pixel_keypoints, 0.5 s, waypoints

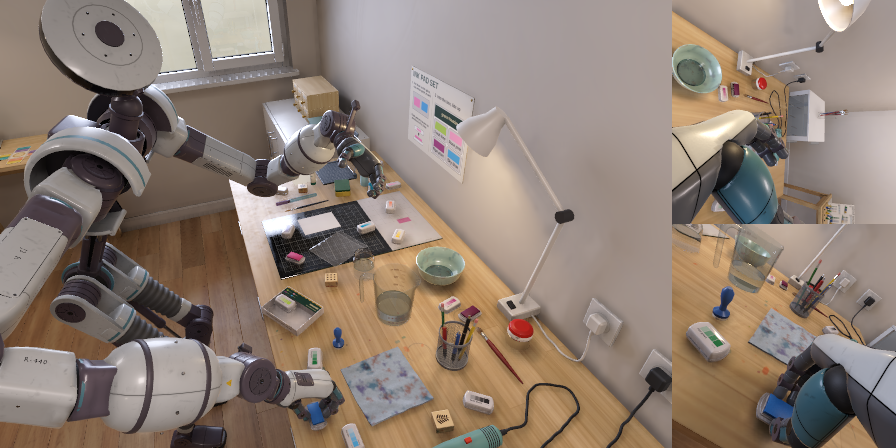R -46 429 972, 8 81 58, 94 -25 22, 23, tips 21 35 153, 34 78 154, 9 80 155. L 59 -124 1088, -22 50 -84, -77 -61 -17, 84, tips 22 -6 153, 34 -110 155, 9 -110 155. Base. Camera 935, -5 -82 -57

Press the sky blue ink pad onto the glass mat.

R473686479480725502490717496t501512497i499495498m500492497 L534417507510428513538464510t500500500i500501500m500501500
